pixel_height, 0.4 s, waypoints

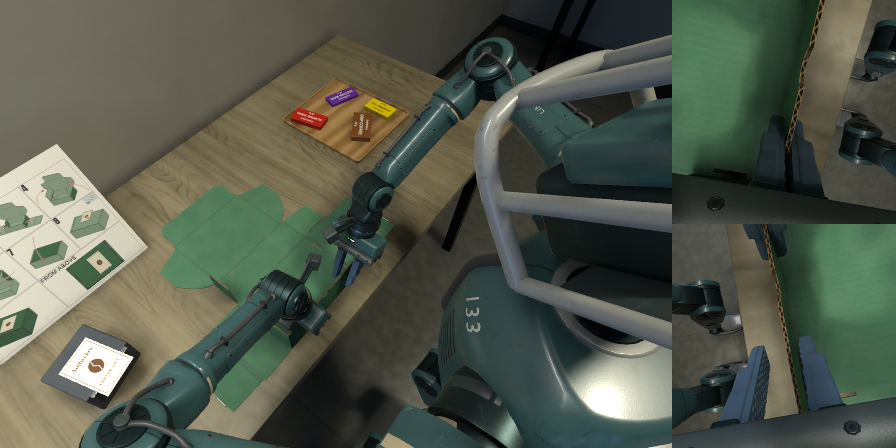R 1 783 422, -27 89 -36, -79 1 61, 26. L -68 812 342, 15 97 21, 78 1 -62, 2. Base. Camera 863, -2 81 58, 100 2 0

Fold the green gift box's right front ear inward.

R363253111499500501531 L311318040500500500498 B500500500
